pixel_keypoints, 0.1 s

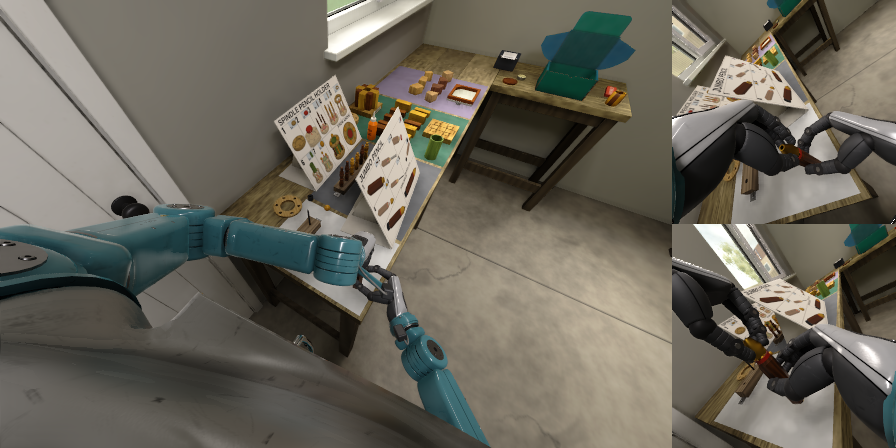R 62 135 624, -85 -28 45, 50 -70 51, 17, tips 17 29 124, 24 61 125, 7 61 125. L 59 98 578, 2 61 79, -37 74 -56, 13, tips 14 -30 125, 24 -58 126, 6 -60 125. Base. Head 25 53. Camera 668, 0 -60 -80

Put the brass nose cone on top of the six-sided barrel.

R569606499521583505525571494t502522493i498488496m498490495 L527517500521565507526555493t502481494i498511496m500509496 B500500500 E499500
